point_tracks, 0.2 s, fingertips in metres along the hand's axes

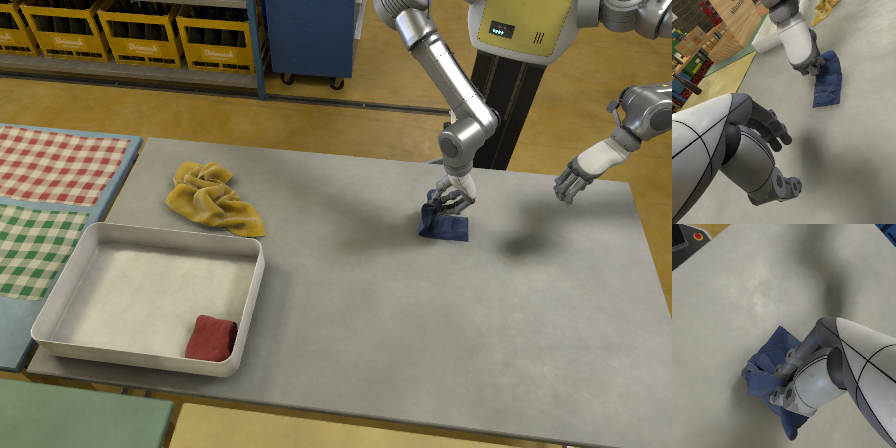R 262 -51 1288, -50 50 70, 86 38 34, 4, tips 16 34 136, 25 53 135, 8 55 136, -11 53 132. L 562 -83 1204, -1 61 79, 90 -34 27, 44, tips 14 -21 134, 25 -81 135, 7 -81 135, -11 -82 131. Base. Camera 1065, 1 -62 -79
0: (470.3, 176.4, 1.203)
1: (434.2, 201.2, 1.284)
2: (441.5, 204.9, 1.292)
3 thumb: (0.016, 0.034, 0.136)
4 index: (0.025, 0.053, 0.135)
5 middle: (0.008, 0.055, 0.136)
6 ring: (-0.011, 0.053, 0.132)
10: (591.8, 151.6, 1.109)
11: (581.3, 183.7, 1.213)
12: (560.7, 192.3, 1.196)
13 thumb: (0.014, -0.021, 0.134)
14 index: (0.025, -0.081, 0.135)
15 middle: (0.007, -0.081, 0.135)
16 ring: (-0.011, -0.082, 0.131)
base: (0.000, 0.000, 0.000)

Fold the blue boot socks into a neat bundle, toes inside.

0: (476.7, 178.3, 1.208)
1: (438.8, 202.6, 1.285)
2: (444.8, 205.9, 1.293)
3 thumb: (0.022, 0.076, 0.117)
4 index: (0.019, 0.032, 0.126)
5 middle: (0.006, 0.042, 0.129)
6 ring: (-0.011, 0.051, 0.131)
10: (591.7, 151.6, 1.109)
11: (581.4, 183.6, 1.213)
12: (560.6, 192.4, 1.196)
13 thumb: (0.013, -0.020, 0.134)
15 middle: (0.006, -0.081, 0.135)
